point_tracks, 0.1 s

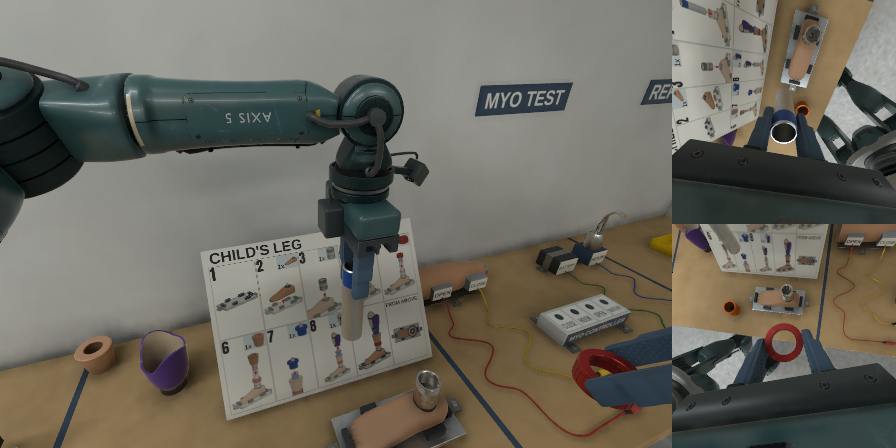R 248 130 277, -34 55 76, 78 -29 56, 47. L 24 72 406, -2 88 47, 33 45 -83, 29. Base. Camera 570, 0 -88 -47
0: (823.3, 331.2, 0.186)
1: (605.0, 393.3, 0.258)
2: (626.0, 351.3, 0.295)
10: (358.8, 192.8, 0.350)
11: (360.8, 290.6, 0.386)
12: (346.4, 267.9, 0.427)
base: (0.000, 0.000, 0.000)

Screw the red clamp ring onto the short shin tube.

0: (824.4, 330.8, 0.185)
1: (607.0, 389.6, 0.261)
2: (625.0, 353.6, 0.293)
10: (406.6, 220.8, 0.362)
11: (399.0, 305.1, 0.411)
12: (391.6, 295.3, 0.427)
